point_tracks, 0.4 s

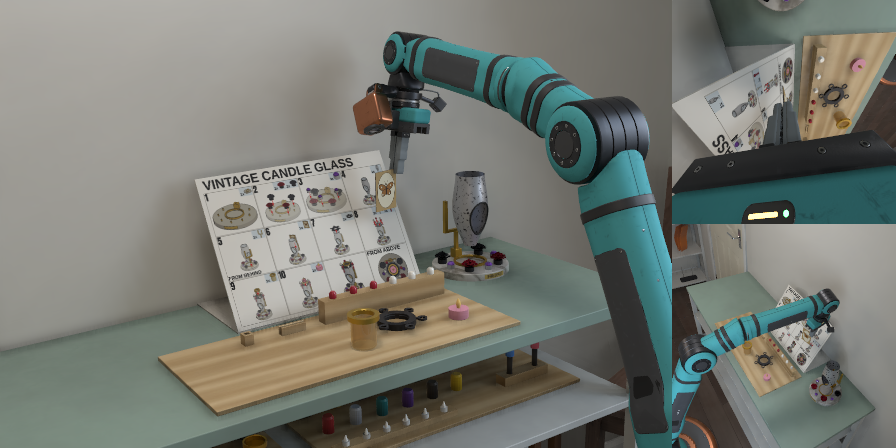R 122 -113 1791, -10 98 15, 67 17 -72, 1. Camera 1424, -4 -96 -27
0: (402.2, 106.4, 1.774)
1: (392.0, 165.9, 1.799)
2: (399.5, 167.2, 1.784)

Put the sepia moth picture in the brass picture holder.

0: (439.5, 90.9, 1.866)
1: (429.6, 147.5, 1.893)
2: (436.5, 148.7, 1.878)
